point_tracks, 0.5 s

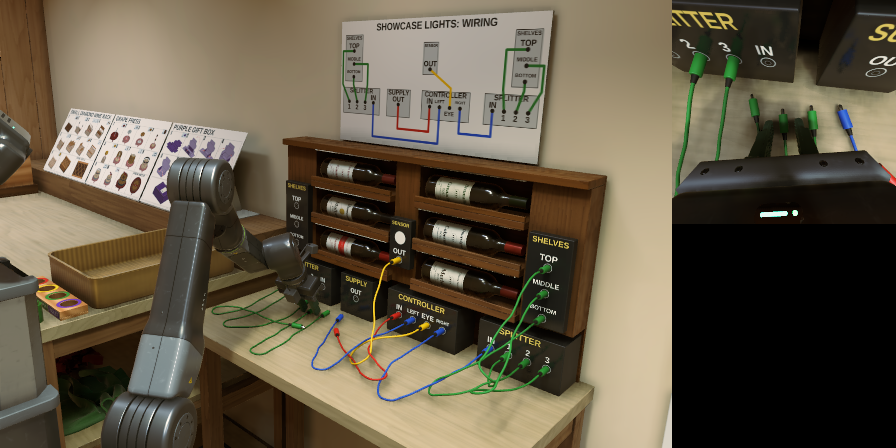R -69 223 1551, 27 71 65, 85 15 -51, 30. Base. Camera 1414, 1 -97 -26
0: (294.8, 278.0, 1.473)
1: (301.2, 305.3, 1.564)
2: (316.8, 309.5, 1.538)
base: (0.000, 0.000, 0.000)

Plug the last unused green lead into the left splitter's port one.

0: (294.3, 274.2, 1.472)
1: (305.3, 303.0, 1.556)
2: (311.7, 304.7, 1.546)
